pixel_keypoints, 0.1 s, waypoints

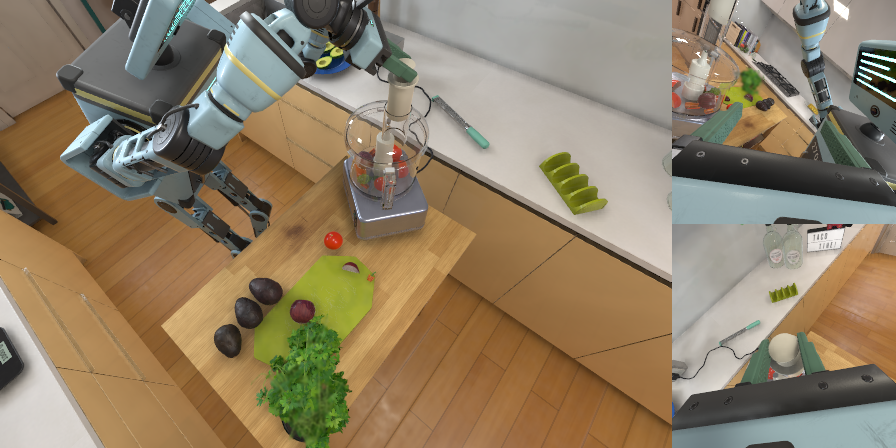R 130 -291 595, 81 22 55, 12 85 -51, 37. L -51 -522 864, -22 89 -40, -92 -33 -21, 110. Base. Camera 1773, -5 -51 -86

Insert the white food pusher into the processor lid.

R520254575563288561569311572 L490168500 B500500500
